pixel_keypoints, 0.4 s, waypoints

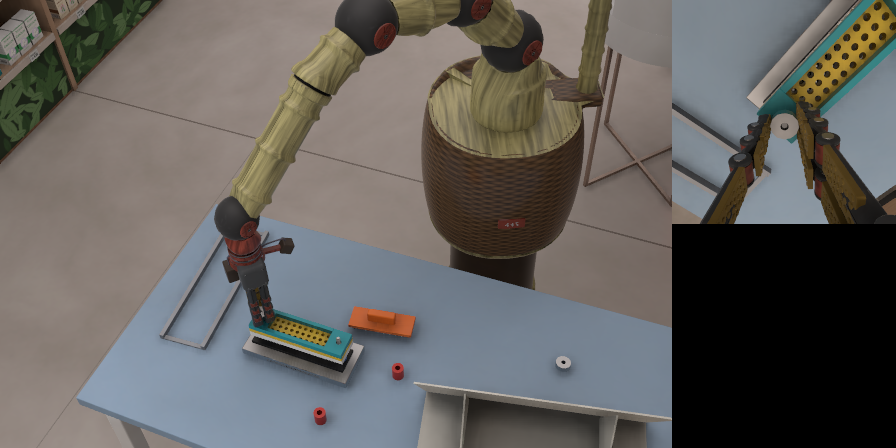R -156 176 1758, 9 68 73, 36 66 -65, 28. Base. Camera 1489, -8 -69 -72

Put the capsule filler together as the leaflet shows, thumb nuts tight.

R415572500419610503428644497 B500500500
